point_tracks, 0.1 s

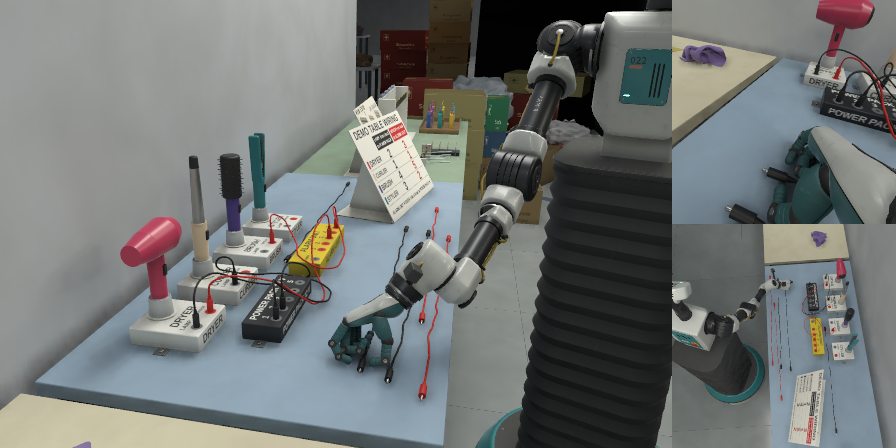R 41 253 1006, -10 98 -15, -98 -7 21, 17, tips 17 24 106, 17 69 107, 6 44 74, -10 40 66, -21 39 59. Base. Camera 1379, 0 -94 -34
0: (365.0, 298.4, 1.024)
1: (368.8, 368.1, 1.002)
2: (348.2, 365.5, 1.010)
3: (0.017, 0.024, 0.106)
4: (0.017, 0.069, 0.107)
5: (0.006, 0.044, 0.074)
6: (-0.010, 0.040, 0.066)
7: (-0.021, 0.039, 0.059)
base: (0.000, 0.000, 0.000)

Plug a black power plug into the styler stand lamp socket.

0: (364.6, 296.4, 1.023)
1: (368.8, 366.3, 1.001)
2: (347.3, 363.6, 1.009)
3: (0.017, 0.024, 0.107)
4: (0.017, 0.069, 0.108)
7: (-0.020, 0.039, 0.060)
